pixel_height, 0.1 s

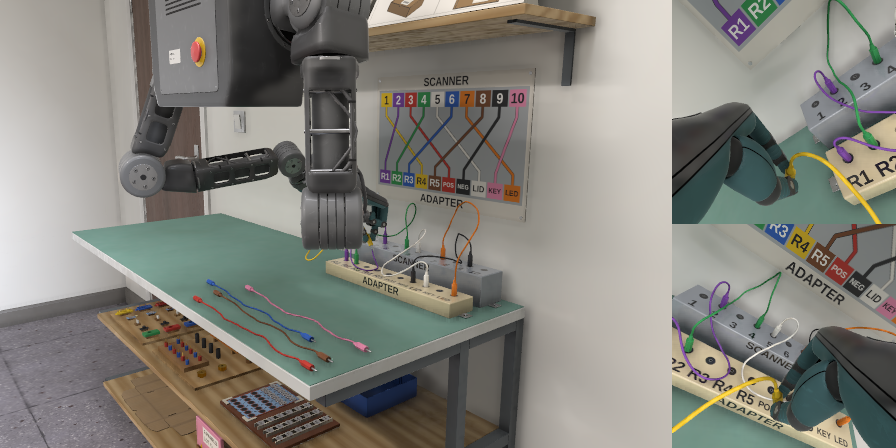R 78 296 1299, 5 100 8, 84 -9 54, 0, tips 15 36 124, 16 58 126, 7 44 66, -10 42 59. L -37 309 1511, -1 99 14, -70 9 -71, 0, tips 15 -36 125, 16 -59 126, 6 -44 67, -10 -41 59. Base. Camera 444, 0 20 98, 100 0 0

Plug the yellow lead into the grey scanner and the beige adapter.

R372227159522506516500t501508498i501490497m500500499r500500499 L337218144482494482500t501493498i501507498m500500500r500500501 B500500500
